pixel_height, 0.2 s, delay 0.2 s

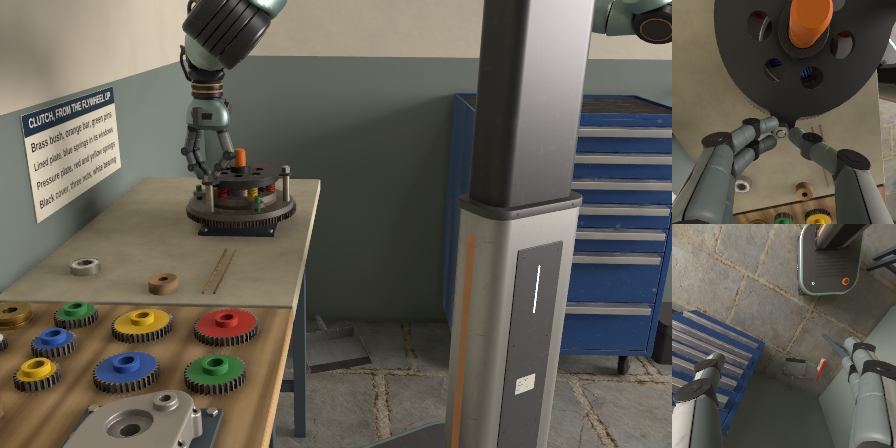R 420 228 1573, 0 100 0, -88 0 -48, 126, tips 0 -75 146, 12 74 147, -12 74 147. L -251 315 1236, -3 100 1, 92 3 -39, 11, tips 0 14 143, 12 -14 145, -12 -15 145. Base. Camera 455, 0 32 95, 100 -1 0

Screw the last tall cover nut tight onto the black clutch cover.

R504105227t500500500i500500500m500500500 L209171139500389501499t500501500i500500500m500500500 B500500500
